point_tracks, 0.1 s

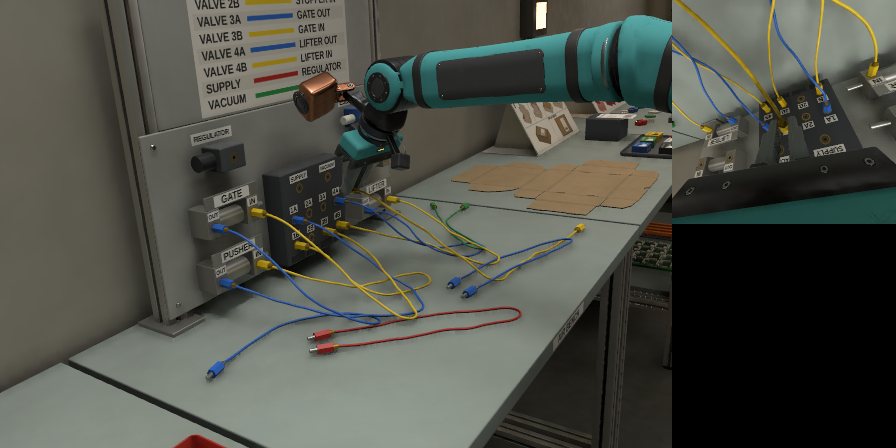R 28 -70 1169, -31 69 66, -73 27 -63, 12. Camera 472, -7 -95 -31
0: (373.5, 133.7, 1.090)
1: (356.6, 182.7, 1.179)
2: (344.0, 186.8, 1.159)

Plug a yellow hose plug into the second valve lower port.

0: (362.3, 173.7, 1.106)
1: (336.5, 217.9, 1.188)
2: (329.6, 220.9, 1.174)
